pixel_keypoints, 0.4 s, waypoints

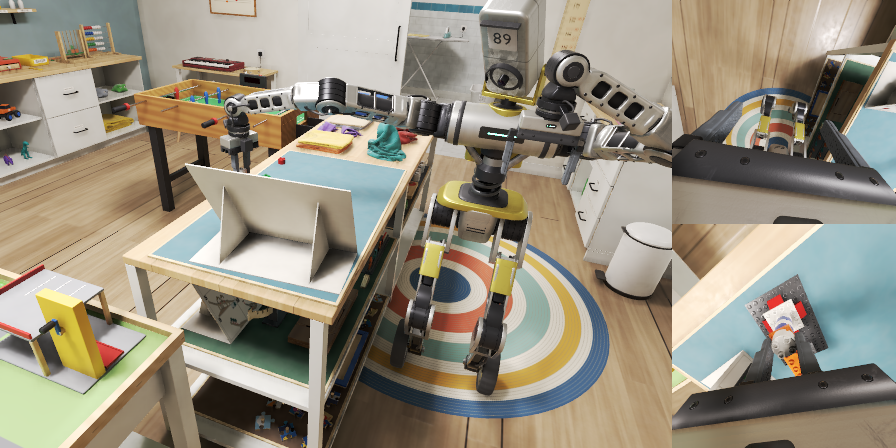R -302 -170 1328, -5 87 50, 65 -35 67, 30. L 419 -108 875, -5 87 50, -94 -21 27, 110. Base. Camera 667, 5 -87 -50

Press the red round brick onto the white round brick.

R403365500397424497414416503 L713338500 B500500500
